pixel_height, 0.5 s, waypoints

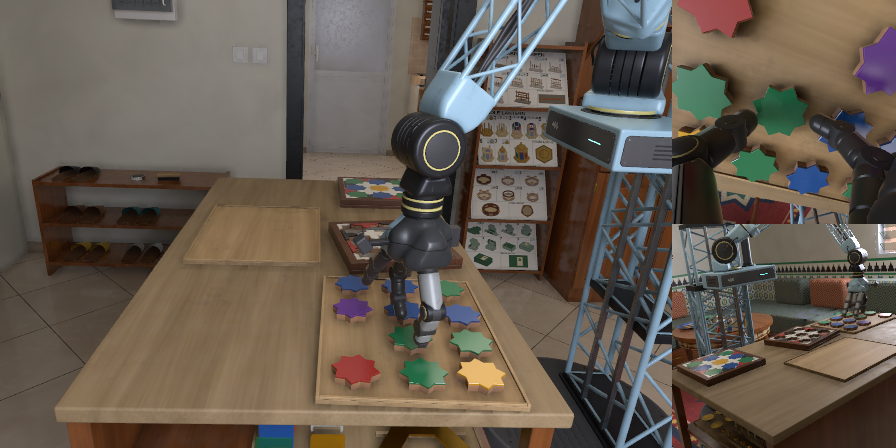R 134 415 709, 1 100 0, -28 0 96, 54, tips 0 -40 176, 30 124 157, 0 37 178, -30 124 157. Base. Camera 466, 1 34 94, 100 -4 0

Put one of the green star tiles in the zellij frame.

R410326039500501500472t500512499i500495504m500486498r500497502 B500500500
